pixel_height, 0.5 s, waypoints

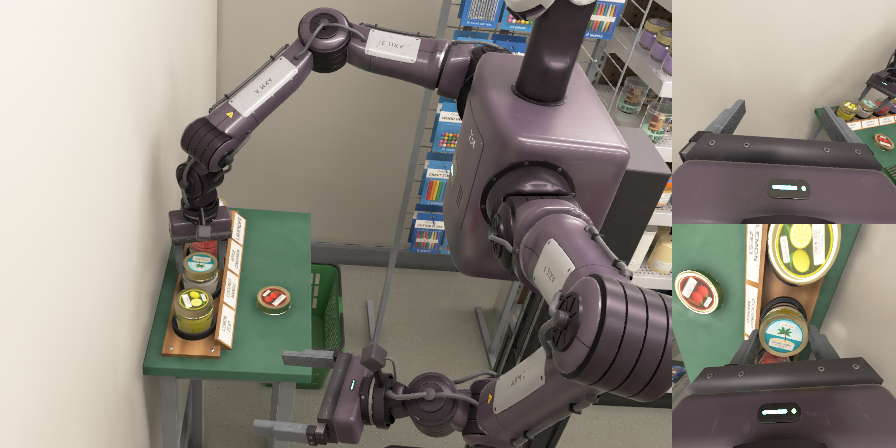R -162 925 1062, 0 100 0, -95 0 -31, 68. L 8 751 618, -93 27 24, 24 -2 97, 110. Base. Camera 1003, 7 60 80, 99 -11 0

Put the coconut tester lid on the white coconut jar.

R199264073500599500490 L277390252500500500500 B500500500
